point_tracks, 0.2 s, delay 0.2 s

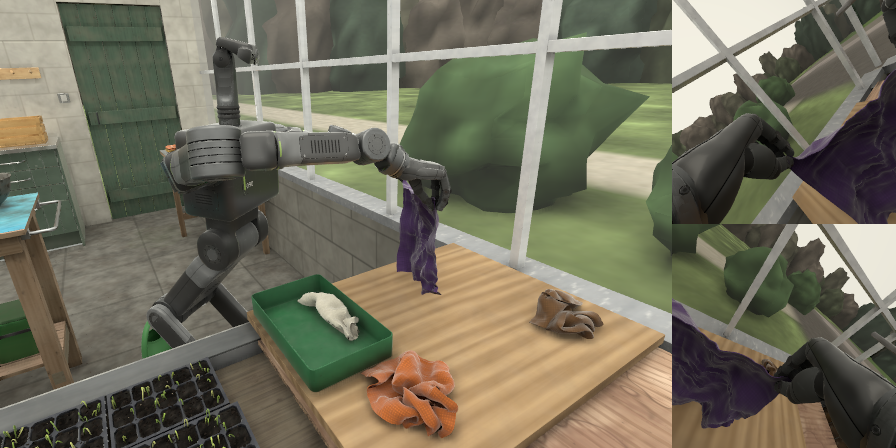R 228 -48 927, 37 83 42, 90 -44 8, 0, tips 14 40 125, 22 52 126, 4 49 126, -13 47 121, -28 49 109. L 198 -138 1164, 56 78 27, -83 51 25, 0, tips 14 -41 125, 22 -53 126, 4 -52 125, -13 -47 122, -28 -49 109. Base. Camera 1379, -4 -93 -36
0: (418.8, 155.9, 0.876)
1: (429.3, 204.2, 0.926)
2: (436.9, 200.5, 0.928)
3: (0.014, 0.040, 0.125)
4: (0.022, 0.052, 0.126)
5: (0.004, 0.049, 0.126)
6: (-0.013, 0.047, 0.121)
7: (-0.028, 0.049, 0.109)
10: (381.1, 141.3, 1.132)
11: (399.9, 177.6, 1.166)
12: (405.9, 173.9, 1.161)
13: (0.014, -0.041, 0.125)
14: (0.022, -0.053, 0.126)
15: (0.004, -0.052, 0.125)
16: (-0.013, -0.047, 0.122)
17: (-0.028, -0.049, 0.109)
base: (0.000, 0.000, 0.000)

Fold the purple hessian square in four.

0: (417.5, 156.5, 0.871)
1: (428.3, 205.3, 0.920)
2: (435.9, 201.6, 0.921)
3: (0.016, 0.052, 0.121)
4: (0.021, 0.044, 0.123)
5: (0.005, 0.044, 0.124)
10: (381.2, 141.5, 1.126)
11: (400.0, 178.1, 1.160)
12: (406.1, 174.4, 1.155)
13: (0.016, -0.053, 0.121)
14: (0.021, -0.044, 0.123)
15: (0.005, -0.048, 0.124)
16: (-0.012, -0.047, 0.122)
base: (0.000, -0.001, 0.012)
